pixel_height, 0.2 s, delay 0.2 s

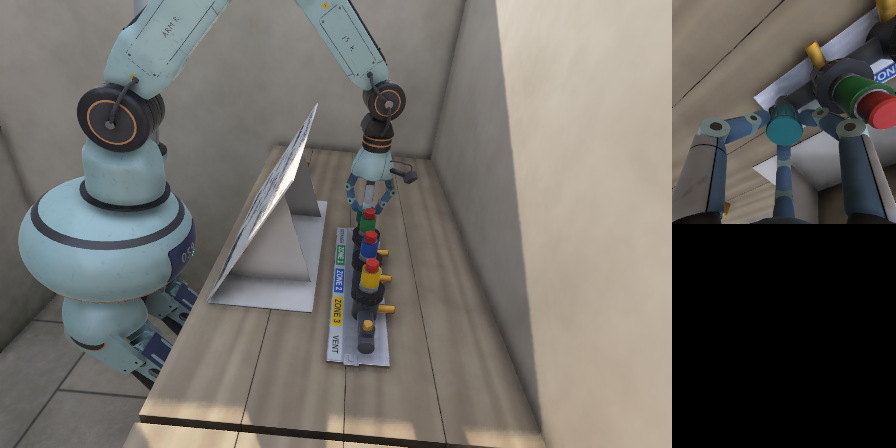R 106 440 769, -1 100 0, -93 -1 -37, 39, tips 0 -27 146, 24 14 146, -24 13 147. Base. Camera 521, 4 53 85, 100 -8 0

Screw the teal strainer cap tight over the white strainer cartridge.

R367206090500445500506t500497500i502501500m498502500
